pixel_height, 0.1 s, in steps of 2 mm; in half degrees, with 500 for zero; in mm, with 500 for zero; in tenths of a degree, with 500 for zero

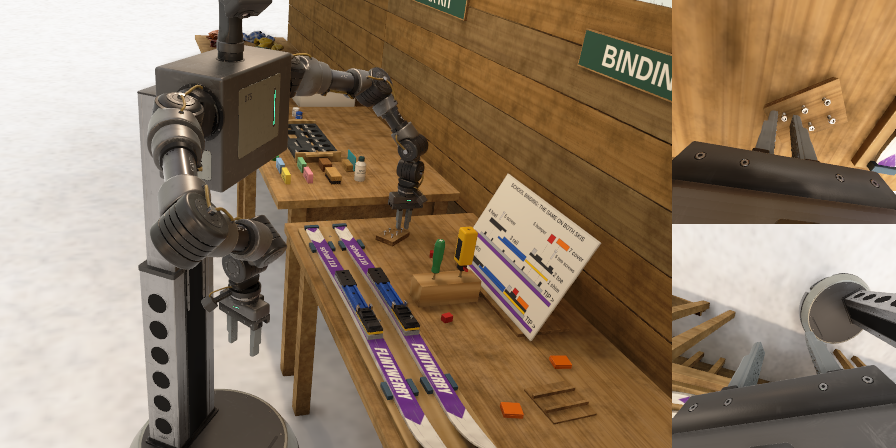R -137 883 1177, 0 100 0, -77 0 63, 58. L 306 972 2018, -1 100 0, -96 -1 -29, 19. Base. Camera 1836, 3 44 90, 100 -8 0

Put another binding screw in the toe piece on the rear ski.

R242342476 L401225430500500500500 B500500500
